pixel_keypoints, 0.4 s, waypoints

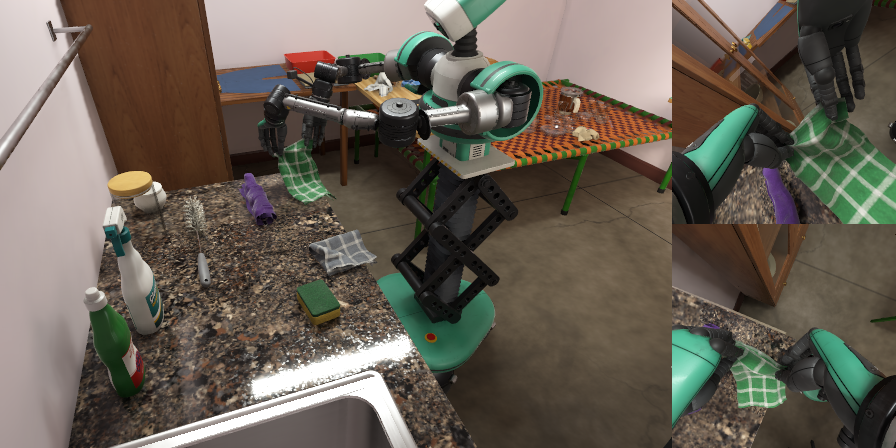R -95 -257 1363, -14 97 -19, -24 15 96, 0, tips 14 40 124, 21 50 126, 4 48 126, -12 46 122, -28 49 110. L -175 -229 1336, 1 82 58, 33 54 -77, 0, tips 15 -38 125, 22 -51 126, 4 -48 125, -13 -47 122, -28 -49 110. Base. Camera 826, -1 -82 -57

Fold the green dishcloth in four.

R474299472470350472469354472t506539478i498478489m501488493r500500500l500501500 L439307473443368474441364474t505460477i496524488m501511494r500499499l500500500 B500500500
